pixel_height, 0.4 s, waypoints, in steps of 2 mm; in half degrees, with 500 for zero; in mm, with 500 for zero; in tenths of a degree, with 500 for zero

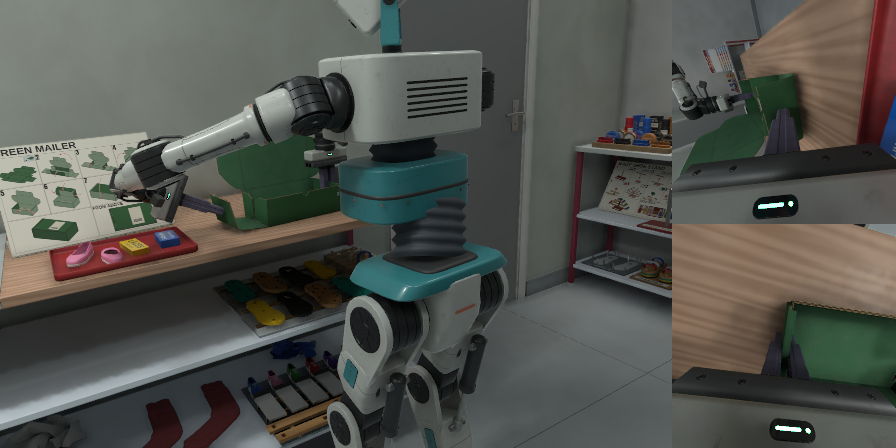R -44 385 1590, 1 100 1, -82 1 -57, 9. L -345 342 1383, 73 45 52, -40 89 -22, 0. Base. Camera 1253, -2 28 96, 100 6 0

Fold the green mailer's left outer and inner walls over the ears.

R328201433500500498497 L217210455500500500500 B500500500
